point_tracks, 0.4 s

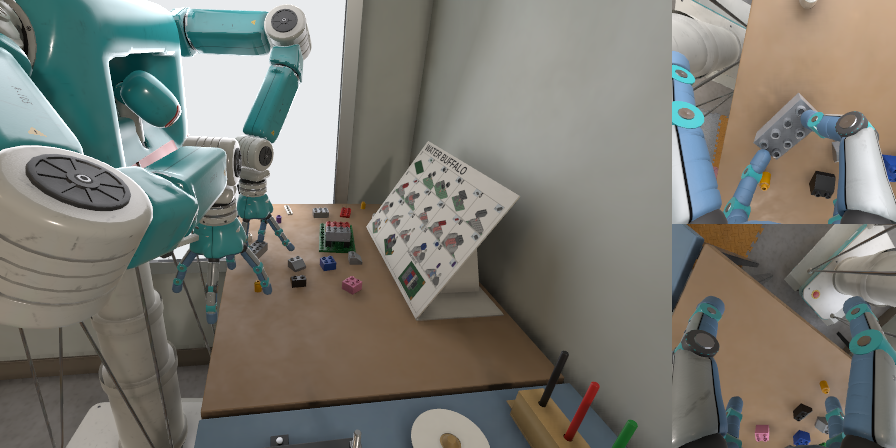R -187 104 617, -6 90 43, -5 -43 90, 126, tips 0 -73 123, 72 0 123, 0 72 123, -72 0 123. L -190 45 875, -6 91 42, 28 -39 88, 44, tips 0 29 123, 93 0 111, 0 -28 123, -91 0 113. Base. Camera 478, 6 -90 -42
0: (216.3, 220.6, 0.566)
1: (210.7, 315.4, 0.552)
2: (230.6, 262.8, 0.683)
3: (0.000, -0.073, 0.123)
4: (0.072, 0.000, 0.123)
5: (0.000, 0.072, 0.123)
6: (-0.072, 0.000, 0.123)
10: (252.4, 194.1, 0.825)
11: (260.0, 236.6, 0.903)
12: (247.2, 248.4, 0.847)
13: (0.000, 0.029, 0.123)
14: (0.093, 0.000, 0.111)
15: (0.000, -0.028, 0.123)
16: (-0.091, 0.000, 0.113)
base: (0.000, 0.000, 0.000)

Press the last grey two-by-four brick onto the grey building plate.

0: (216.5, 220.5, 0.566)
1: (210.9, 315.3, 0.552)
2: (230.7, 262.8, 0.683)
10: (282.7, 174.4, 0.862)
11: (289.2, 218.8, 0.930)
12: (275.3, 224.7, 0.895)
13: (0.000, 0.019, 0.119)
14: (0.089, 0.000, 0.114)
15: (0.000, -0.013, 0.117)
16: (-0.093, 0.000, 0.112)
base: (0.000, 0.000, 0.001)
